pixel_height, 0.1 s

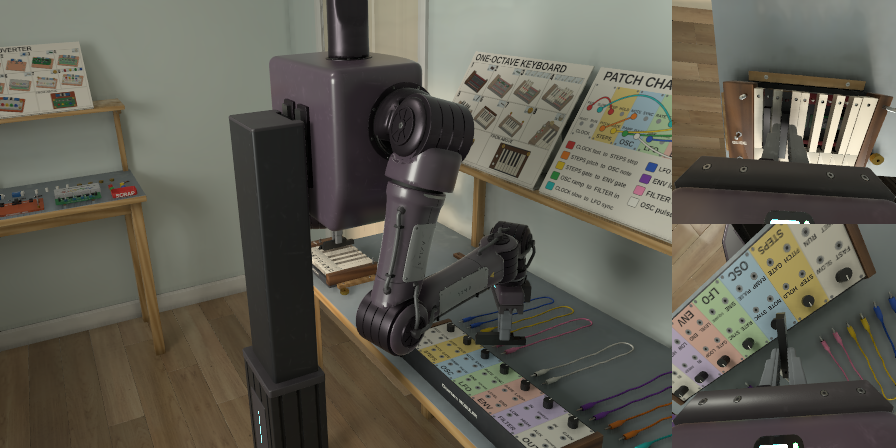R 322 692 1106, 0 100 0, 9 0 100, 10. L -25 731 1731, 0 100 0, 43 0 -90, 10. Base. Camera 804, -1 37 93, 100 4 0

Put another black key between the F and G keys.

R503331112500500500490 L336238072500500500490 B500500500
